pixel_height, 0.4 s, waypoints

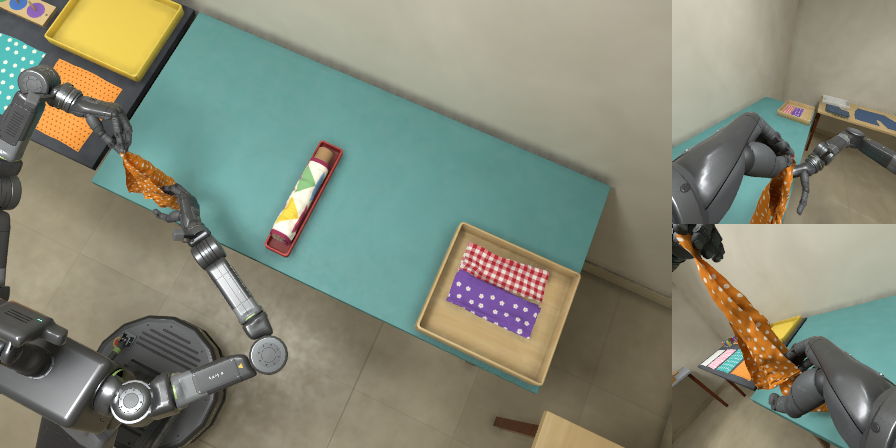R -469 1423 475, -88 37 28, 25 -11 96, 43, tips 15 18 124, 21 76 126, 4 76 125, -12 76 122, -28 78 110. L -497 1190 531, 33 63 -70, -94 21 -26, 0, tips 13 -41 124, 21 -49 125, 3 -49 127, -13 -47 122, -28 -49 109. Base. Camera 1626, 1 96 28, 100 -1 0

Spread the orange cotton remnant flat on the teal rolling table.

R160201203500500500499t500500500i500500500m500501500r500500500l500500500 L120147437t503486495i500508496m501506497r500500500l500500500 B500500500
